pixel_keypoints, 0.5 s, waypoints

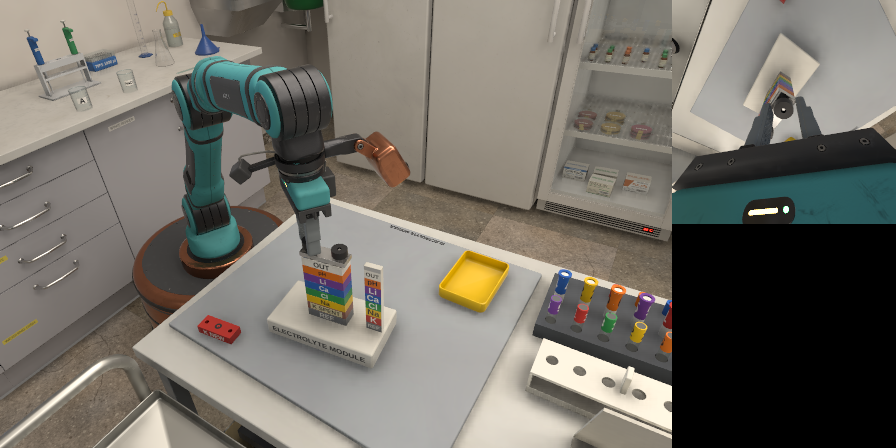R -41 24 749, 6 81 58, -33 -54 78, 33. Camera 649, -7 -81 -58

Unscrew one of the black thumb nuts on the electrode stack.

R464421502460534508484510493
